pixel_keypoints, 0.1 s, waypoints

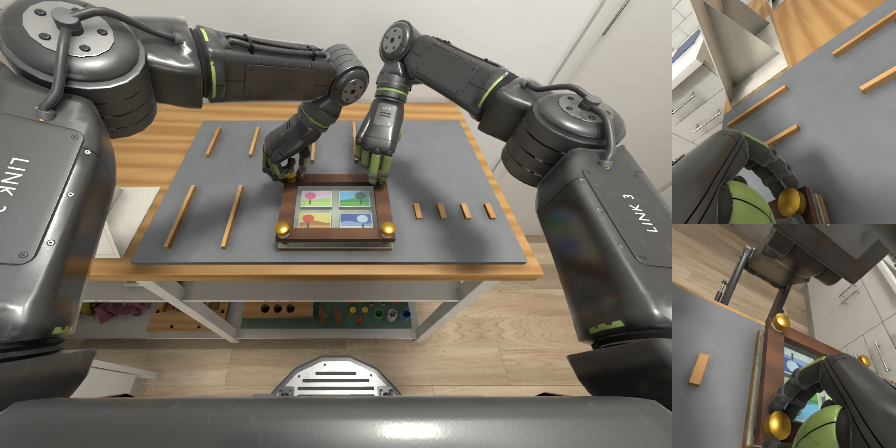R 95 -109 547, 0 60 80, -34 75 -56, 22, tips 15 29 124, 24 66 125, 6 66 125, -10 40 66, -21 39 59. L -97 -107 546, 0 59 81, 99 -13 10, 20, tips 14 -29 125, 24 -64 126, 6 -64 126, -10 -40 66, -21 -39 59. Base. Head 0 54. Camera 451, 0 -59 -81

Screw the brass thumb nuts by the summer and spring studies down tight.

R553345499546415493543429507t500504498i500502499m500501499r500500498l500500499 L444346503460421502447424502t502491497i499500499m500501498r500499498l501500497 B500500500 E501500
